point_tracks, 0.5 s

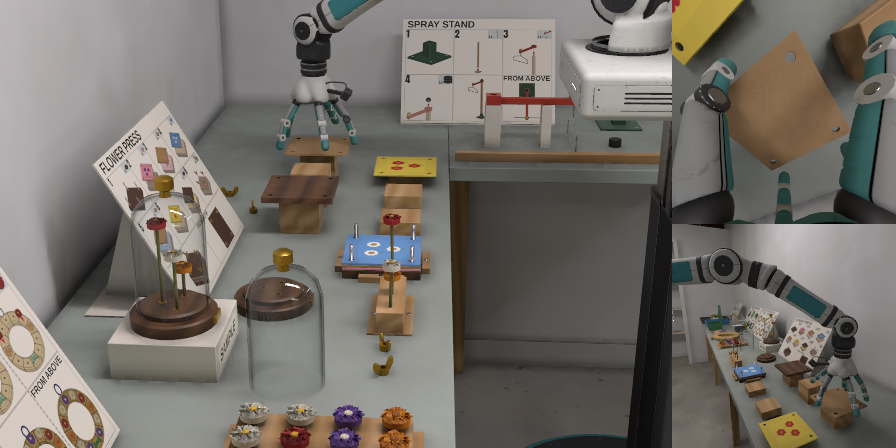R -49 -197 2319, 1 94 35, -100 -2 9, 158, tips 0 -90 147, 112 -36 129, 52 72 147, -53 73 147, -112 -37 129. Base. Camera 730, -1 -94 -35
0: (313.0, 85.9, 2.277)
1: (352.5, 138.0, 2.310)
2: (275.5, 136.7, 2.327)
3: (0.000, -0.090, 0.147)
4: (0.112, -0.036, 0.129)
5: (0.052, 0.072, 0.147)
6: (-0.053, 0.073, 0.147)
7: (-0.112, -0.037, 0.129)
base: (0.000, 0.000, 0.000)

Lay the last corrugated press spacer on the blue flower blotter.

0: (313.1, 91.3, 2.281)
1: (352.5, 143.2, 2.315)
2: (275.7, 141.8, 2.332)
3: (0.000, -0.089, 0.146)
4: (0.112, -0.037, 0.130)
5: (0.052, 0.071, 0.147)
7: (-0.113, -0.037, 0.129)
